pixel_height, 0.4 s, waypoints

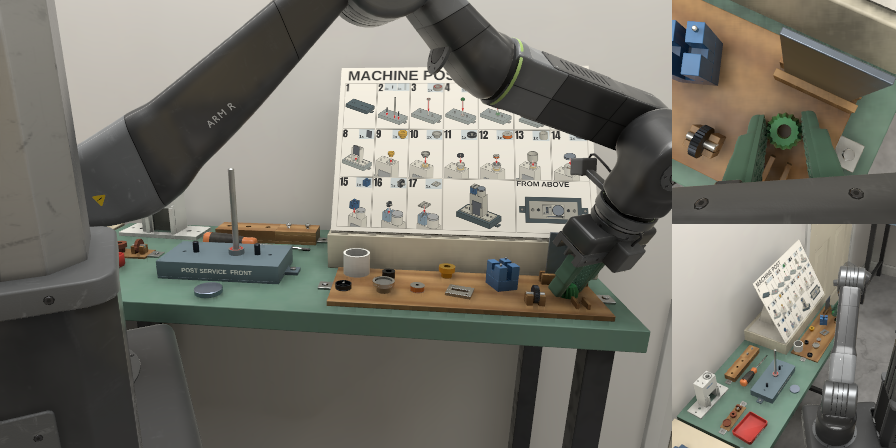R 327 278 631, -17 88 44, 93 -1 38, 27. Camera 303, 0 28 96, 100 1 0

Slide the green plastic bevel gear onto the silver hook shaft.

R568275038500500500490
